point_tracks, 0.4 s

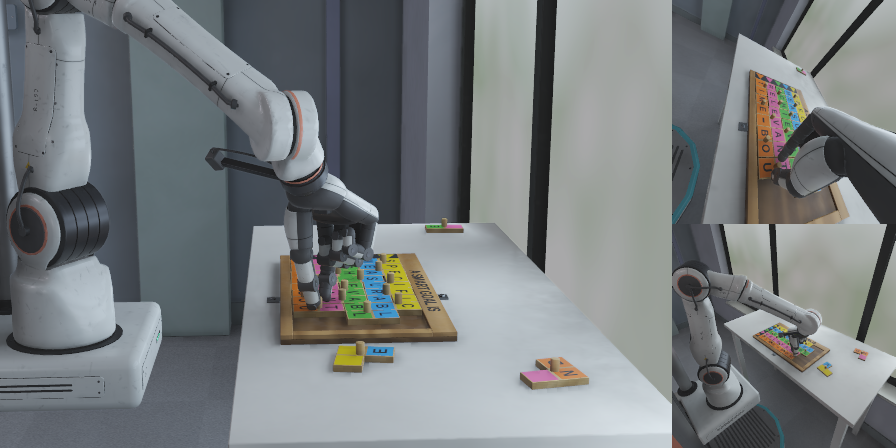R -24 97 1443, 0 97 23, 46 -20 86, 4, tips 21 47 177, 22 84 178, 9 63 93, -14 59 82, -31 58 75. Base. Camera 448, 0 -98 -22
0: (318.1, 209.1, 1.416)
1: (314.6, 292.8, 1.433)
2: (322.6, 288.4, 1.454)
3: (0.021, 0.047, 0.177)
4: (0.022, 0.084, 0.178)
5: (0.009, 0.063, 0.093)
6: (-0.014, 0.059, 0.082)
7: (-0.031, 0.058, 0.075)
base: (0.000, 0.000, 0.000)

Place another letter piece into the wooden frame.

0: (318.4, 207.3, 1.416)
1: (314.2, 291.4, 1.431)
2: (323.5, 286.4, 1.455)
3: (0.022, 0.046, 0.177)
4: (0.022, 0.087, 0.178)
5: (0.009, 0.062, 0.103)
6: (-0.014, 0.058, 0.090)
7: (-0.030, 0.056, 0.080)
